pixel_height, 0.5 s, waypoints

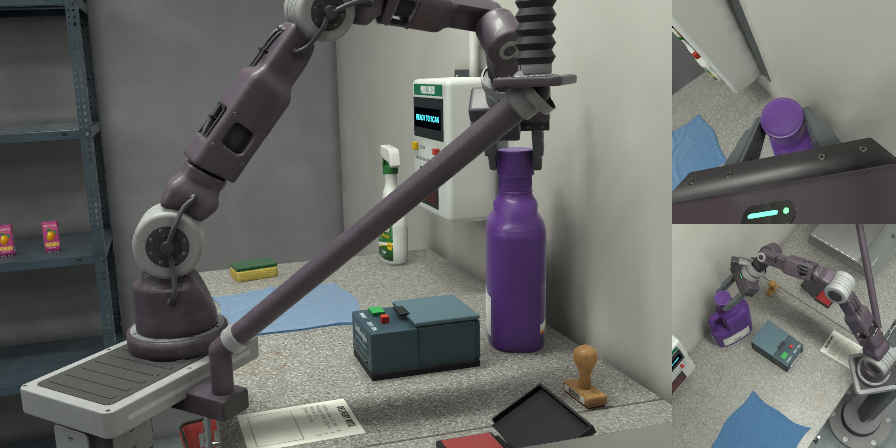R 276 155 1165, 23 71 66, 95 0 -32, 57. Camera 450, -1 21 98, 100 5 0

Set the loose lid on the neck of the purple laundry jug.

R515174272499497501490
